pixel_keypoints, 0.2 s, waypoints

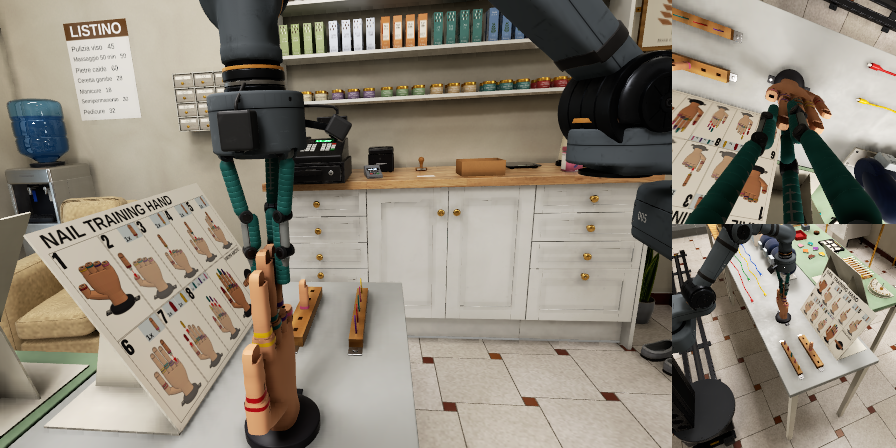R -75 54 455, 5 96 26, 80 12 -59, 18. Base. Camera 1127, -4 -97 -24

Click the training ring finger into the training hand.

R426423503428569497445576508 B500500500
